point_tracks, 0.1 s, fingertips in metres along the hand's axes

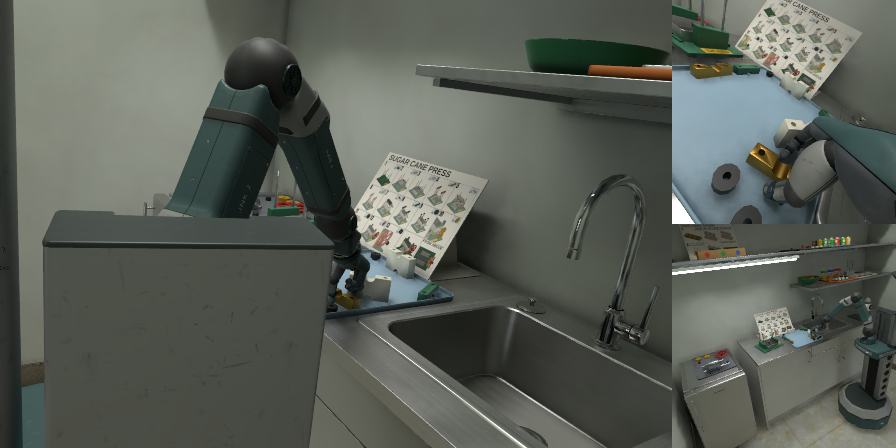R 12 154 1187, -29 87 41, 71 -9 69, 23, tips 15 20 124, 16 74 125, 6 43 74. Base. Camera 1371, 12 -96 -25
0: (357.3, 247.4, 1.138)
1: (333.2, 296.8, 1.172)
2: (347.4, 293.2, 1.202)
3 thumb: (0.015, 0.020, 0.124)
4 index: (0.016, 0.074, 0.125)
5 middle: (0.006, 0.043, 0.074)
base: (0.000, 0.000, 0.000)

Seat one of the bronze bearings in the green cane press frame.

0: (357.4, 247.3, 1.138)
1: (334.9, 296.3, 1.175)
2: (346.0, 293.5, 1.198)
3 thumb: (0.015, 0.031, 0.124)
4 index: (0.016, 0.063, 0.125)
5 middle: (0.006, 0.043, 0.073)
